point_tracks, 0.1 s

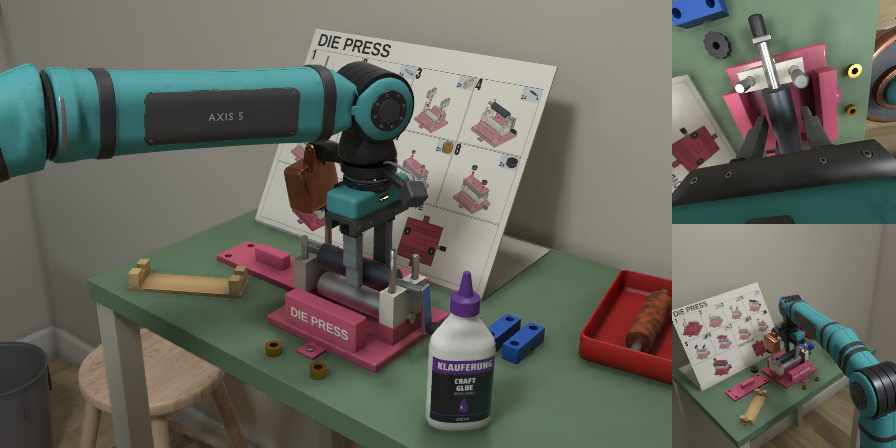R 42 60 1073, 1 91 41, -65 31 -69, 46. Camera 578, -1 -91 -41
0: (368.3, 182.9, 1.024)
1: (382.9, 260.6, 1.096)
2: (351.3, 278.4, 1.050)

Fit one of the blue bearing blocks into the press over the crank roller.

0: (367.9, 177.4, 1.021)
1: (382.5, 255.7, 1.093)
2: (350.8, 273.4, 1.047)
